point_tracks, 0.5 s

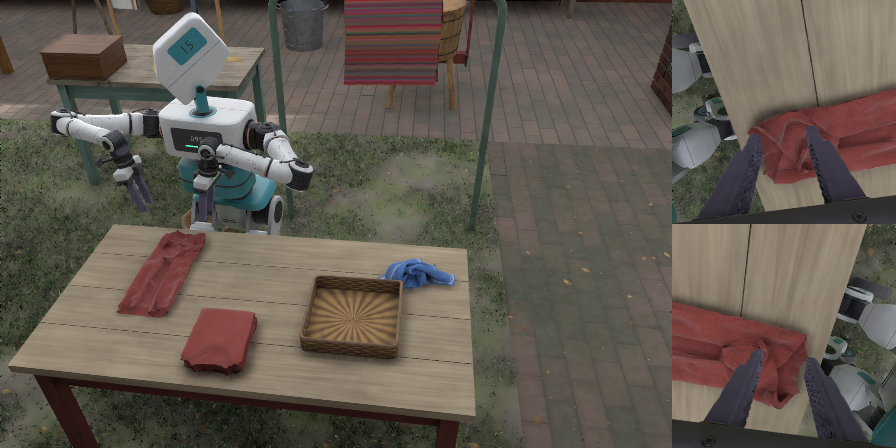R -682 -71 2043, 22 80 55, 10 -58 81, 47. L -454 -43 1995, -17 77 61, -22 57 -79, 49. Base. Camera 2106, -3 -80 -60
0: (130.5, 174.8, 1.976)
1: (141.1, 208.5, 2.016)
2: (147.9, 198.2, 2.069)
10: (206.4, 182.7, 1.922)
11: (201.2, 216.3, 1.968)
12: (209.0, 205.4, 2.022)
base: (0.000, 0.000, 0.000)

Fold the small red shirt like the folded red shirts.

0: (146.9, 186.7, 2.042)
1: (157.3, 219.5, 2.077)
2: (160.7, 209.7, 2.136)
10: (204.9, 190.9, 2.012)
11: (198.3, 223.3, 2.052)
12: (209.7, 213.3, 2.111)
